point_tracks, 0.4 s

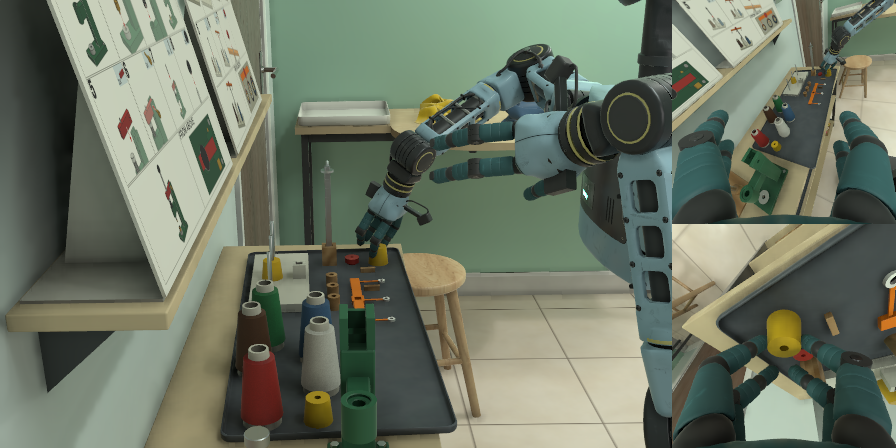R 73 40 1642, -34 80 49, -48 30 -83, 29, tips 18 -22 131, 19 23 131, -19 12 128, -19 -14 128. L 172 -62 895, -49 16 85, 87 13 48, 112, tips 19 66 131, 19 -66 131, -19 -66 131, -19 66 131. Base. Camera 621, -2 -94 -33
0: (392.4, 194.5, 1.584)
1: (375.7, 238.6, 1.663)
2: (365.1, 246.2, 1.622)
3: (0.018, -0.022, 0.131)
4: (0.019, 0.023, 0.131)
5: (-0.019, 0.012, 0.128)
6: (-0.019, -0.014, 0.128)
10: (567.5, 140.8, 0.793)
11: (532.3, 176.6, 0.927)
12: (440.9, 157.8, 0.864)
13: (0.019, 0.066, 0.131)
14: (0.019, -0.066, 0.131)
15: (-0.019, -0.066, 0.131)
16: (-0.019, 0.066, 0.131)
base: (0.000, 0.000, 0.000)

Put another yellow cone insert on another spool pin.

0: (391.5, 189.4, 1.578)
1: (373.2, 235.0, 1.650)
2: (365.8, 240.2, 1.622)
3: (0.018, -0.013, 0.129)
4: (0.019, 0.010, 0.127)
5: (-0.019, 0.010, 0.127)
6: (-0.019, -0.011, 0.127)
10: (567.5, 140.8, 0.793)
11: (532.2, 176.7, 0.927)
12: (440.9, 157.7, 0.864)
